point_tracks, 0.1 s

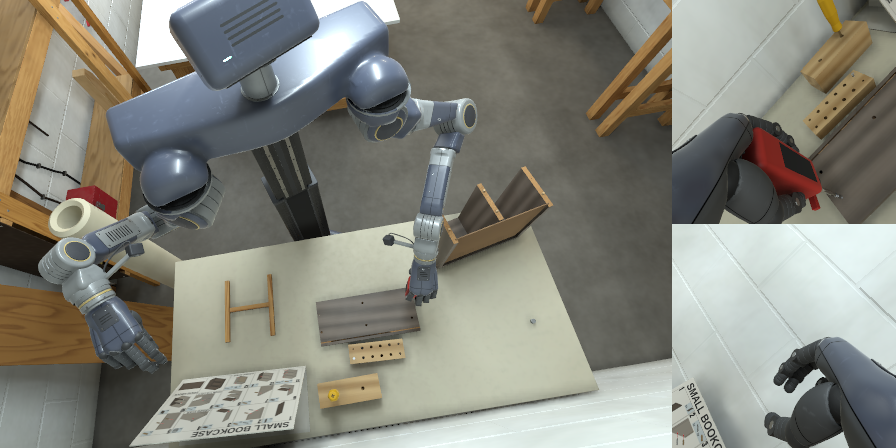R -355 254 683, 30 76 58, 58 34 -74, 30, tips 15 24 124, 23 69 125, 6 69 126, -10 40 66, -21 39 59. L 236 197 1052, 10 42 90, 10 -90 41, 35, tips 17 -21 124, 31 -70 126, 5 -72 126, -12 -63 122, -28 -65 110. Base. Camera 2031, -8 -40 -91
0: (112.7, 316.1, 0.613)
1: (151.4, 345.3, 0.701)
2: (156.3, 360.9, 0.664)
3: (0.015, 0.024, 0.124)
4: (0.023, 0.069, 0.125)
5: (0.006, 0.069, 0.126)
6: (-0.010, 0.040, 0.066)
7: (-0.021, 0.039, 0.059)
10: (417.7, 276.9, 0.944)
11: (413.2, 279.4, 1.063)
12: (413.1, 297.3, 1.041)
13: (0.017, -0.021, 0.124)
14: (0.031, -0.070, 0.126)
15: (0.005, -0.072, 0.126)
16: (-0.012, -0.063, 0.122)
17: (-0.028, -0.065, 0.110)
base: (0.000, 0.000, 0.000)

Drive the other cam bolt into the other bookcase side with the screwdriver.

0: (113.0, 316.4, 0.613)
1: (151.6, 345.5, 0.701)
2: (156.6, 361.3, 0.664)
3: (0.015, 0.025, 0.124)
10: (417.6, 277.5, 0.952)
11: (412.8, 281.8, 1.069)
12: (412.6, 294.8, 1.053)
13: (0.022, -0.071, 0.099)
14: (0.021, -0.041, 0.114)
15: (0.004, -0.053, 0.119)
